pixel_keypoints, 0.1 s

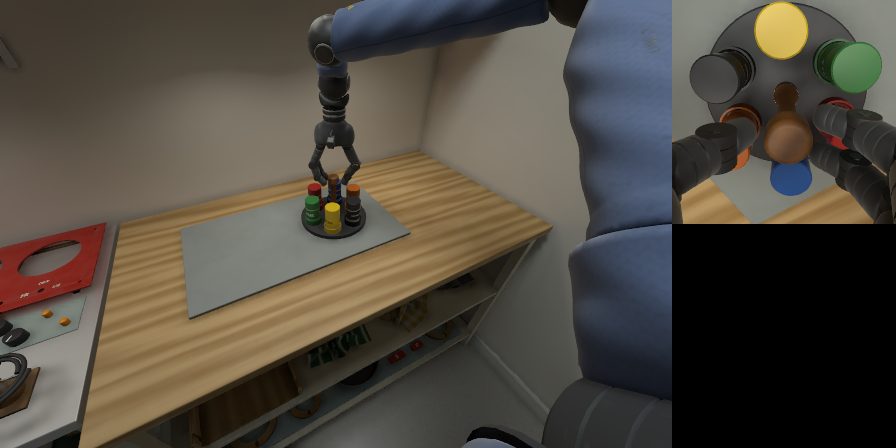R -5 -140 806, 0 77 64, -99 -11 13, 39, tips 0 -32 176, 15 30 178, -15 30 178. Base. Camera 1433, 0 -77 -64

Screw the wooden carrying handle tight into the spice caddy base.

R497373501508427515487432487t500500500i500500500m500500500 B500500500
